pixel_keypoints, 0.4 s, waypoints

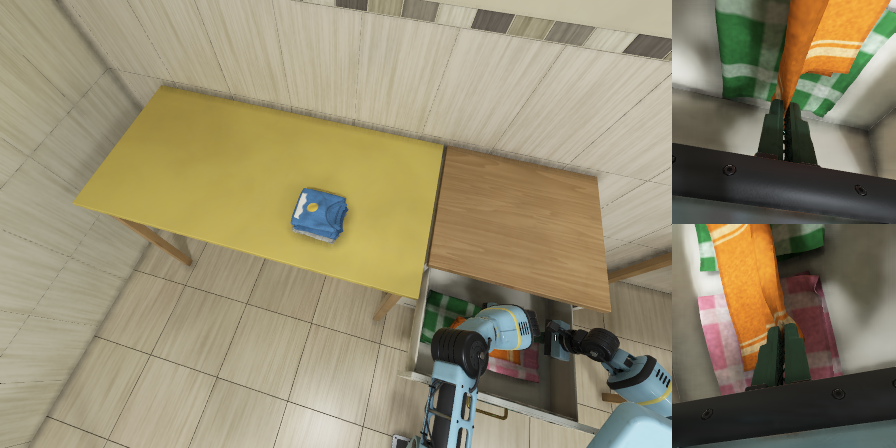R 650 382 1019, -42 21 88, 29 -89 35, 4. L 463 338 1040, -35 26 90, -30 88 -37, 4. Base. Camera 1787, -1 -43 -90

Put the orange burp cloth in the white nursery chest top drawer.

R717666549682657550682651545 L654640547627635549628630544 B500500500
